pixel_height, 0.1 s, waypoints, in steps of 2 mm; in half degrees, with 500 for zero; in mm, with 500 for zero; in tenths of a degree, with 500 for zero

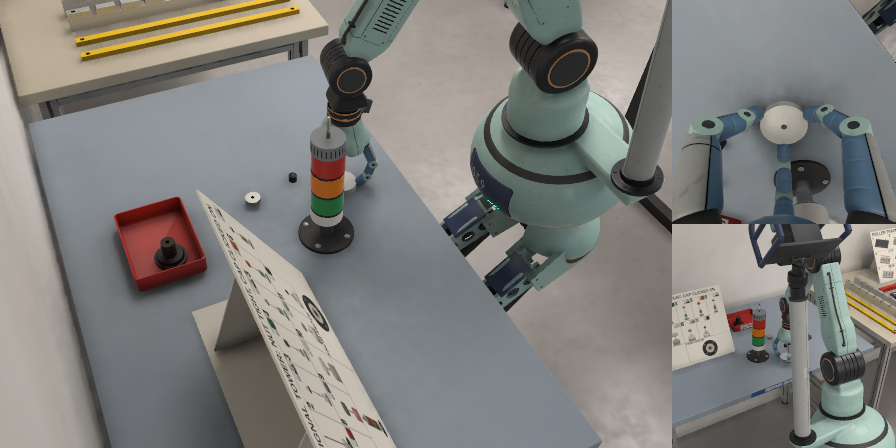R 34 915 946, 1 100 0, 54 -1 -84, 51, tips 0 -34 147, 28 16 147, -29 17 147. Base. Camera 1712, 2 74 67, 100 -2 0

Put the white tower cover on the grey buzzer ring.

R341178399500500500483t500509497i488493495m511494496 B500500500
